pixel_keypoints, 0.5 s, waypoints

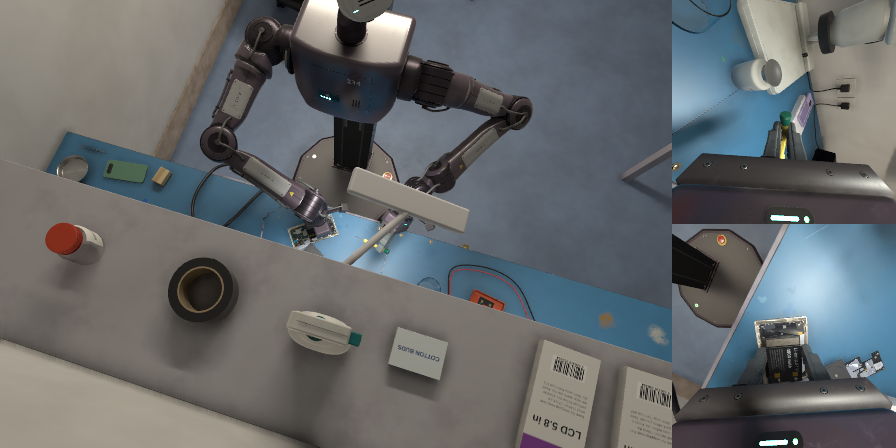R -48 9 1484, 9 25 96, 33 90 -27, 50. L 138 73 1324, -47 81 36, -50 9 -86, 8. Base. Camera 1459, 0 -28 -96

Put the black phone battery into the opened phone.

R482489506483491504488514506 L564486500543535503545533497
